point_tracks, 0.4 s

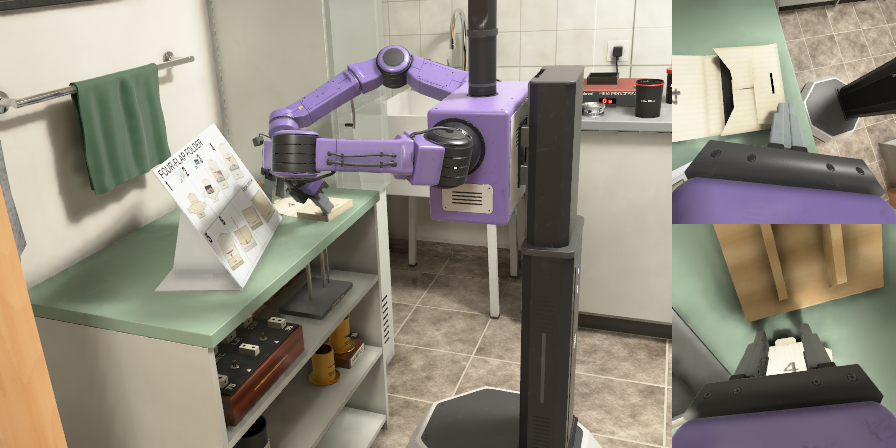R -170 -78 1946, -15 87 47, 51 -34 79, 46. L -24 -45 1798, 51 55 66, 67 22 -71, 0. Base. Camera 626, -8 -93 -35
0: (278.8, 155.5, 1.889)
1: (266.8, 198.7, 1.920)
2: (280.6, 191.4, 1.972)
10: (300.3, 177.7, 1.720)
11: (328.4, 206.3, 1.791)
12: (323.2, 204.8, 1.805)
base: (0.000, 0.000, 0.000)

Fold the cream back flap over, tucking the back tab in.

0: (275.0, 157.2, 1.898)
1: (262.8, 200.0, 1.929)
2: (276.6, 192.7, 1.982)
10: (300.6, 180.1, 1.723)
11: (328.6, 208.8, 1.794)
12: (323.3, 207.2, 1.808)
